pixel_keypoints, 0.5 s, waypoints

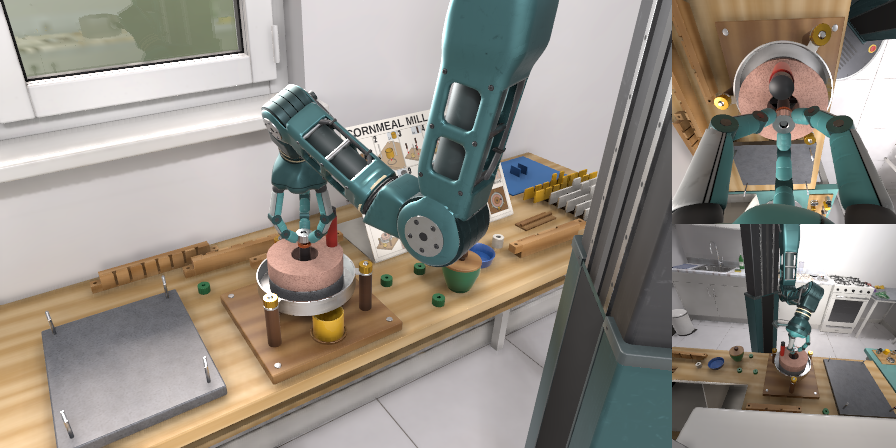R -56 13 914, 2 87 49, -3 49 -87, 22, tips 0 -20 152, 17 10 152, -16 9 152. Base. Camera 633, -2 -87 -50

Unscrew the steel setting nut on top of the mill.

R463415498463504491471514509t500516493i480489488m520489489 B500500500
